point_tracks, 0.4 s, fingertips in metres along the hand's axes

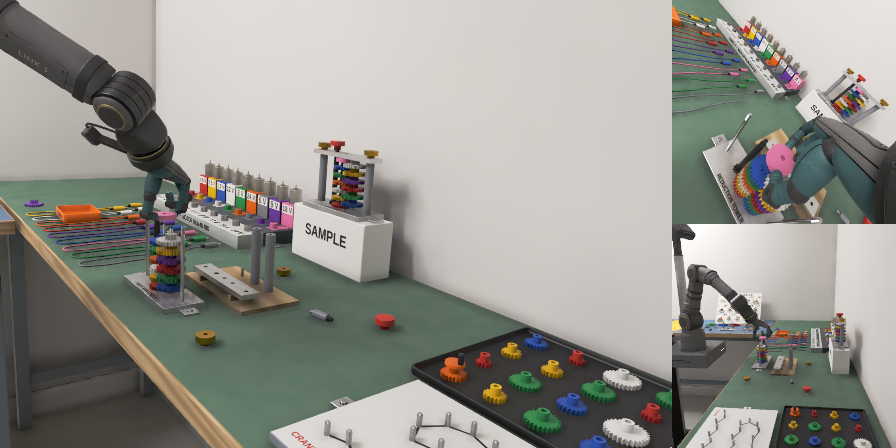R -272 -7 916, -19 94 28, 53 -15 84, 19, tips 13 17 90, 14 60 91, 5 37 57. Base. Camera 333, 7 -97 -22
0: (172.2, 145.2, 0.882)
1: (154.5, 220.6, 0.900)
2: (173.6, 217.1, 0.933)
3 thumb: (0.013, 0.017, 0.090)
4 index: (0.014, 0.060, 0.091)
5 middle: (0.005, 0.037, 0.057)
base: (0.000, 0.000, 0.000)

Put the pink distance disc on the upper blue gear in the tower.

0: (171.8, 152.4, 0.885)
1: (154.8, 227.3, 0.904)
2: (172.5, 223.9, 0.934)
3 thumb: (0.013, 0.019, 0.090)
4 index: (0.014, 0.057, 0.090)
